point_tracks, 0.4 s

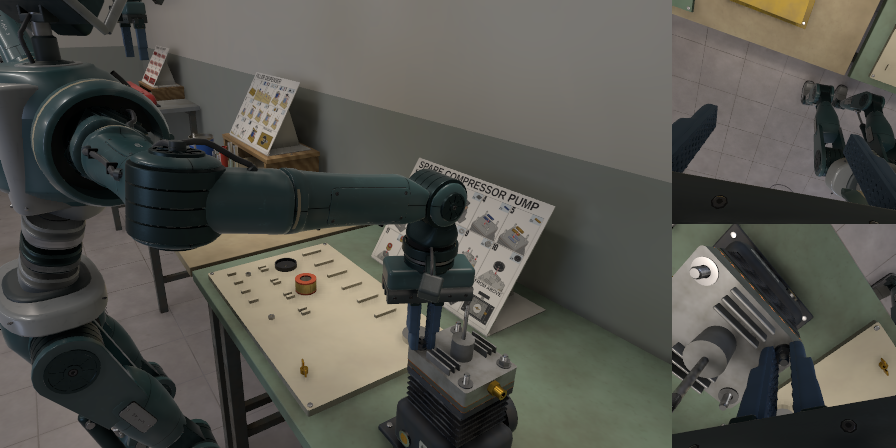R 119 159 664, 0 92 40, -100 3 -6, 12. L -516 -440 1237, 0 92 40, 60 32 -73, 110. Base. Camera 605, 0 -92 -40
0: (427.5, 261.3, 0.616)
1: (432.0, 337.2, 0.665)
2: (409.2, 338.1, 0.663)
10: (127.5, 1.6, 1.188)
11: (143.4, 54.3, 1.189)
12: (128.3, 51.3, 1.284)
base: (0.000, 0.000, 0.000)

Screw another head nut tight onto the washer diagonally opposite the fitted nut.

0: (427.5, 261.3, 0.616)
1: (426.4, 340.9, 0.658)
2: (415.0, 334.3, 0.671)
10: (127.4, 1.5, 1.188)
11: (143.3, 54.2, 1.189)
12: (128.3, 51.1, 1.284)
